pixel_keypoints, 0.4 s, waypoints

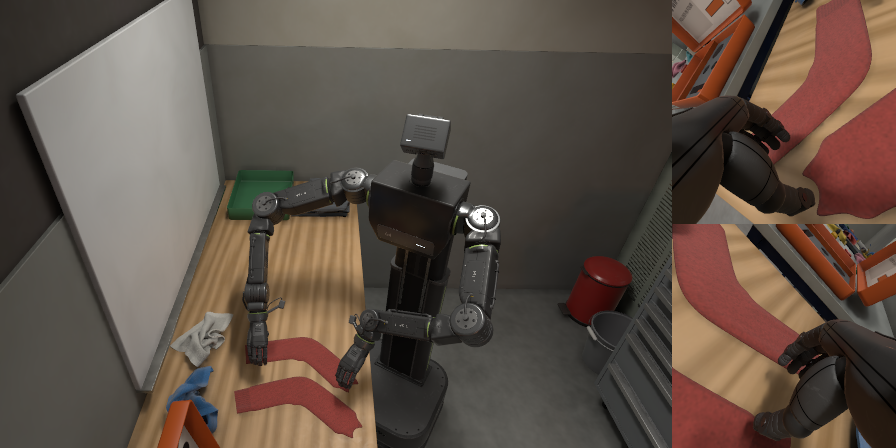R -232 420 1446, -2 84 54, 10 54 -83, 50, tips 13 8 104, 17 71 105, 4 70 105, -10 70 102, -23 73 92. L 36 468 1389, -2 83 56, 67 -40 62, 50, tips 13 -8 104, 17 -70 105, 3 -71 105, -11 -71 102, -23 -73 91. Base. Camera 1254, 2 -81 -59

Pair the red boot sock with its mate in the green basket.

R417647527420671528421697531t500500500i500500500m500500500r500500500 L507681524513707525498728526t500500500i500500500m500501500r500500500 B500500500
